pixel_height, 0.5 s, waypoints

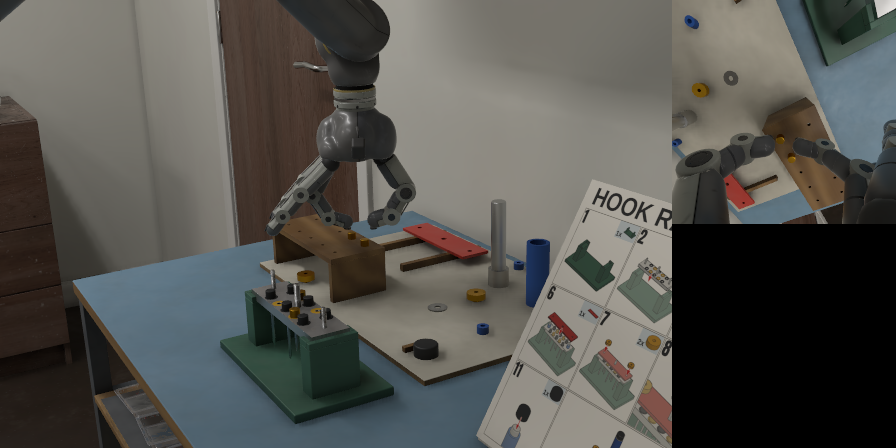R 15 429 1320, 0 100 0, -100 0 4, 20, tips 0 -23 158, 30 124 157, 0 21 160, -30 124 157. Base. Camera 540, -2 31 95, 100 5 0

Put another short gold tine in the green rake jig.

R362226106501500499499t500500500i500500500m500501500r500500500
